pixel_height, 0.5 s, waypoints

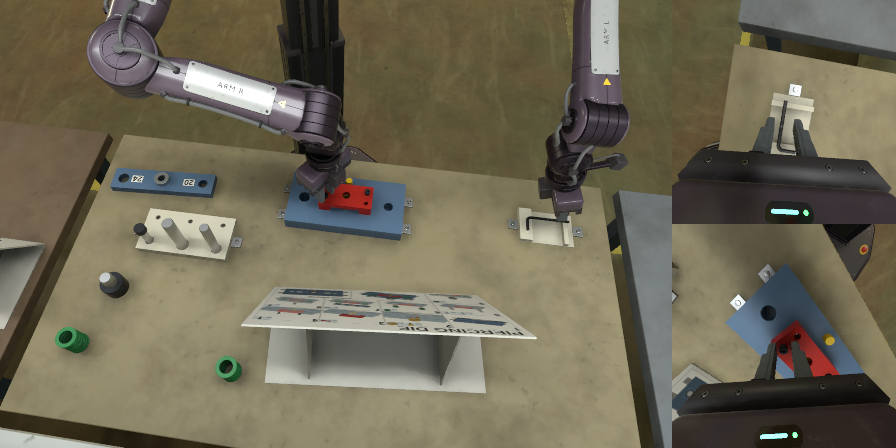R -28 825 511, -1 100 0, 68 1 73, 20. L 473 832 472, 34 94 -2, -6 0 -100, 26. Base. Camera 902, 0 89 47, 100 1 0

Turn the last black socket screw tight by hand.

R324192077500377500501 L560208070500500500500 B500500500
